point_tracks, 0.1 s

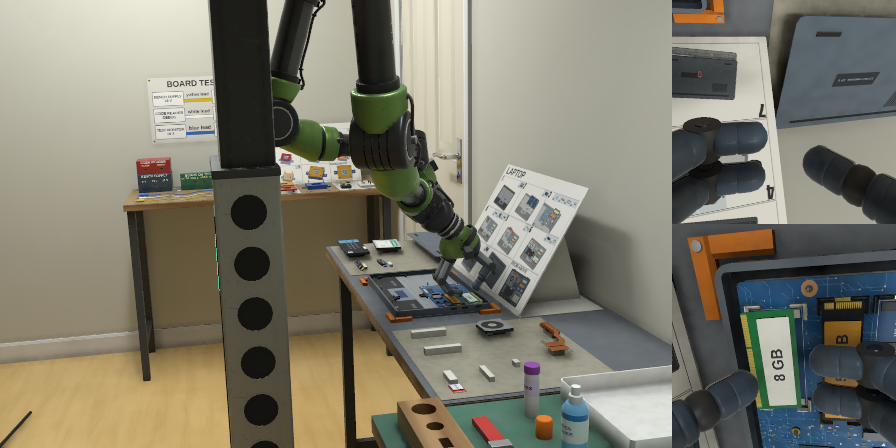R 291 152 1657, 19 95 23, -97 22 -13, 26, tips 0 -22 130, 12 21 131, -12 22 131. L 265 -44 1901, 48 71 51, -24 -45 86, 18, tips 0 19 129, 12 -17 131, -12 -17 130. Base. Camera 1327, -4 -98 -20
0: (458.2, 240.2, 1.629)
1: (476.2, 289.2, 1.660)
2: (456.4, 294.2, 1.654)
3: (0.000, -0.022, 0.130)
4: (0.012, 0.021, 0.131)
5: (-0.012, 0.022, 0.131)
10: (419.4, 170.4, 1.840)
11: (436.7, 202.6, 1.918)
12: (442.2, 209.1, 1.885)
13: (0.000, 0.019, 0.129)
14: (0.012, -0.017, 0.131)
15: (-0.012, -0.017, 0.130)
base: (0.000, 0.000, 0.000)

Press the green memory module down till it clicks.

0: (460.4, 239.7, 1.633)
1: (475.6, 289.7, 1.663)
2: (455.9, 293.6, 1.656)
10: (419.4, 170.4, 1.840)
11: (436.7, 202.6, 1.917)
12: (442.2, 209.1, 1.885)
13: (0.000, 0.019, 0.130)
14: (0.012, -0.018, 0.131)
